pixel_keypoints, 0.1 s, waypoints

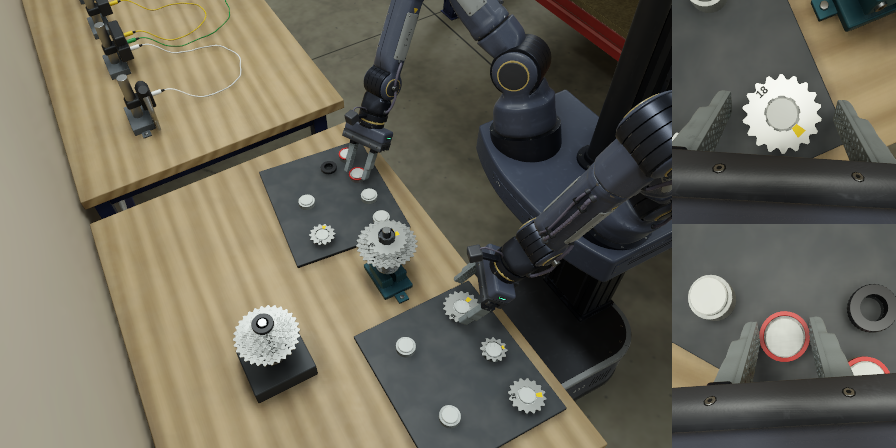R 53 -132 1486, -25 87 42, -80 -43 42, 41. L 257 150 1213, -46 54 70, 3 -79 62, 86. Base. Camera 1123, -8 -62 -78

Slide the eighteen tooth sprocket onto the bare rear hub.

R533351499528425501511413498 L664566499 B500500500
